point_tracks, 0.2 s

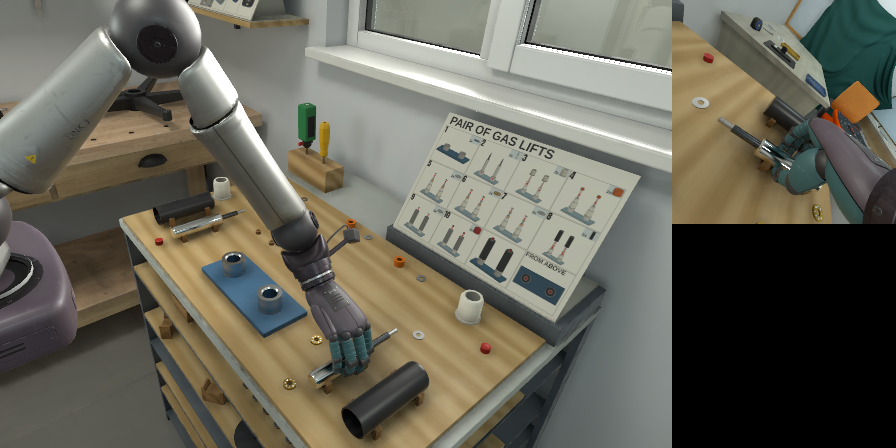R 23 225 772, 4 90 43, 64 31 -71, 21, tips 16 30 124, 21 66 125, 4 66 125, -13 66 122, -28 64 109. Base. Camera 629, 5 -85 -52
0: (347.0, 296.9, 0.720)
1: (340.8, 349.7, 0.786)
2: (356.9, 362.3, 0.757)
3: (0.016, 0.030, 0.124)
4: (0.021, 0.066, 0.125)
5: (0.004, 0.066, 0.125)
6: (-0.013, 0.066, 0.122)
7: (-0.028, 0.064, 0.109)
base: (0.000, 0.000, 0.000)

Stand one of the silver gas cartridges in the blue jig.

0: (346.0, 286.3, 0.711)
1: (344.2, 342.1, 0.773)
2: (354.5, 350.0, 0.755)
3: (0.018, 0.059, 0.112)
4: (0.021, 0.050, 0.120)
5: (0.005, 0.057, 0.122)
6: (-0.013, 0.061, 0.120)
